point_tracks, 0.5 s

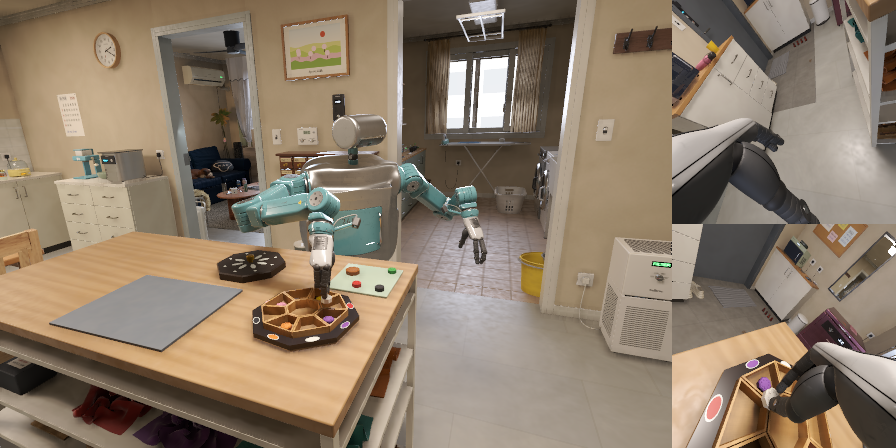R -26 164 898, 4 96 29, -15 29 -94, 2, tips 15 35 124, 16 60 125, 7 44 63. L 511 111 1409, -2 89 45, -29 -43 85, 96, tips 15 12 123, 21 -106 124, 4 -106 125. Base. Camera 1337, -4 -96 -28
0: (322.0, 244.1, 0.864)
1: (325.2, 288.4, 0.908)
2: (323.6, 292.5, 0.888)
3: (0.015, 0.035, 0.124)
4: (0.016, 0.060, 0.125)
5: (0.007, 0.044, 0.063)
10: (474.2, 224.1, 1.355)
11: (459.7, 244.7, 1.459)
12: (477.8, 259.9, 1.360)
13: (0.015, 0.012, 0.123)
14: (0.021, -0.106, 0.124)
15: (0.004, -0.106, 0.125)
base: (0.000, 0.000, 0.000)

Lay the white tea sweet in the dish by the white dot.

0: (303.9, 258.7, 0.805)
1: (308.6, 305.7, 0.848)
2: (305.3, 310.0, 0.829)
3: (0.016, 0.043, 0.122)
4: (0.017, 0.052, 0.123)
